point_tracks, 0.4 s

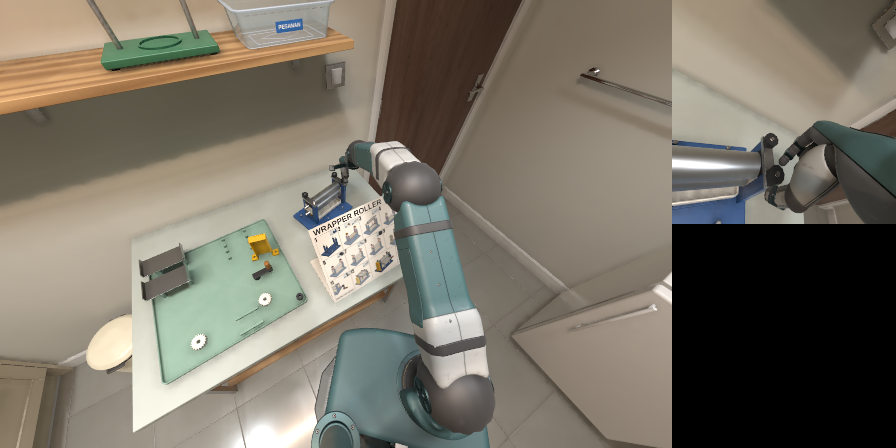R 33 -191 947, -4 61 79, -15 -79 60, 20, tips 13 23 124, 15 71 126, 7 44 70. Base. Camera 803, 0 -60 -80
0: (345.0, 153.5, 0.851)
1: (343.7, 180.9, 0.935)
2: (342.1, 174.6, 0.958)
3: (0.013, 0.023, 0.124)
4: (0.015, 0.071, 0.126)
5: (0.007, 0.044, 0.070)
base: (0.000, 0.000, 0.000)

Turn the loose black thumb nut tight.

0: (333.9, 161.1, 0.839)
1: (345.5, 180.6, 0.937)
2: (339.3, 175.7, 0.955)
3: (0.015, 0.023, 0.124)
4: (0.015, 0.071, 0.125)
5: (0.007, 0.043, 0.074)
